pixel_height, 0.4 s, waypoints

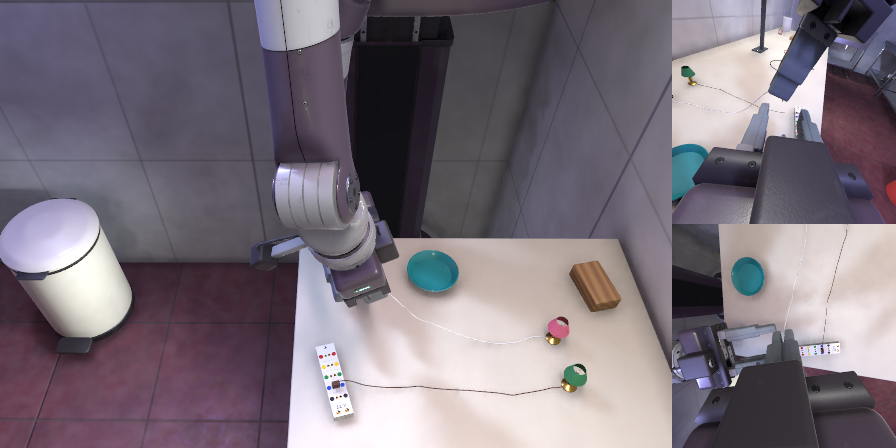R 40 578 396, 27 94 19, 26 12 -96, 5. L 24 610 421, 24 23 -94, -97 -1 -25, 42. Camera 703, 0 76 65, 100 1 0

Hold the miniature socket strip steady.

R355314097492500498495 L336302068529501506500
